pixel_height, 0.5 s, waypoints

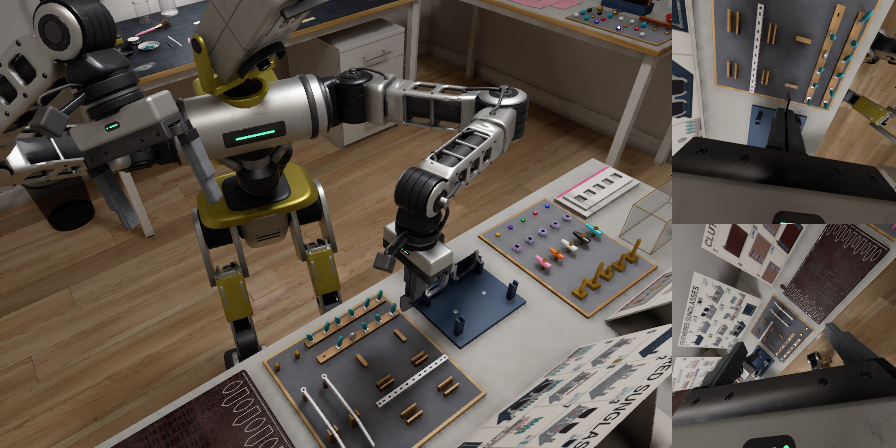R -218 366 458, 31 90 -32, -94 34 6, 110. L 98 651 559, 0 100 -1, -58 1 82, 1. Base. Camera 799, -3 66 75, 100 5 0

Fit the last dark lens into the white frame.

R168204433500500500500 L437249137501501500499 B500500500
